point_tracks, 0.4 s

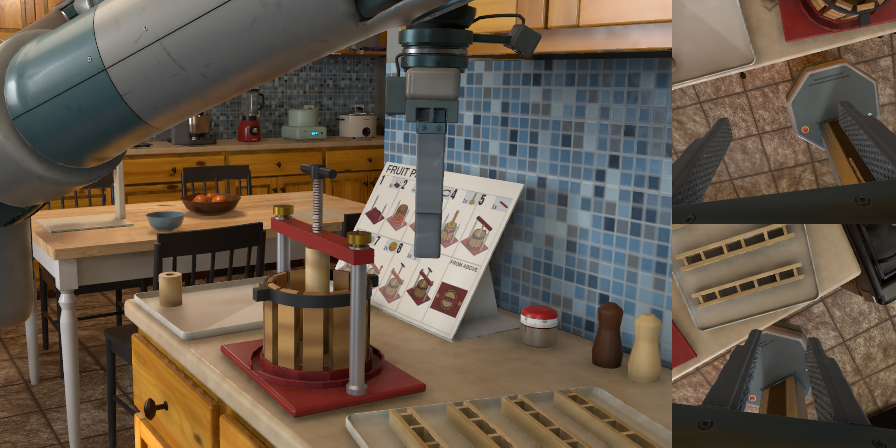R 91 15 784, -2 98 18, -13 18 -98, 44. L -252 -138 1210, -1 98 18, 43 17 -89, 108. Base. Camera 443, 1 -98 -18
0: (431.4, 116.4, 0.763)
1: (427.4, 232.5, 0.816)
2: (426.3, 245.3, 0.753)
10: (167.7, 52.5, 1.189)
11: (180.3, 135.9, 1.154)
12: (159.9, 130.1, 1.267)
base: (0.000, 0.000, 0.000)

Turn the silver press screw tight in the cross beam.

done
